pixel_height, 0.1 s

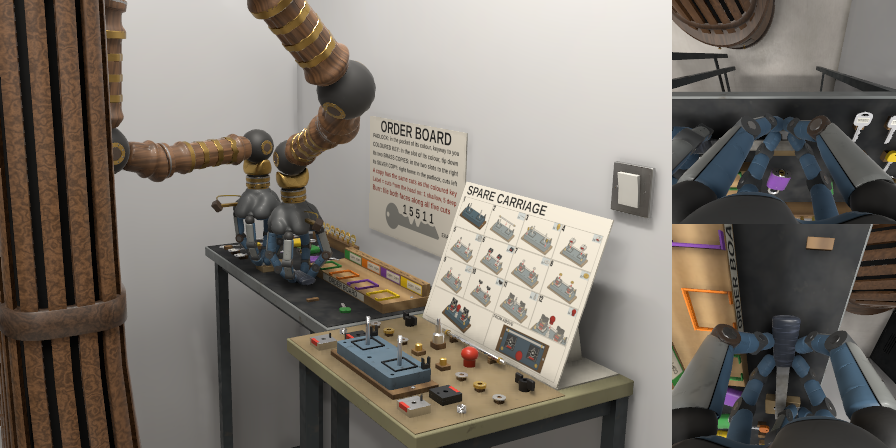R -89 572 1936, 5 100 4, -97 4 24, 36, tips 0 -30 176, 27 7 176, 4 25 176, -24 -7 175. L -191 563 2046, 1 100 0, -95 1 30, 10, tips 0 10 179, 12 -1 179, 0 -20 179, -21 1 179. Base. Camera 598, 0 23 97, 100 0 0

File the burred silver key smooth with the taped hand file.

R292270024499500499485t501519489i482478489m481477486r519521489 L259257034500500500490t500486492i478501486m500522487r522499487 B500500500
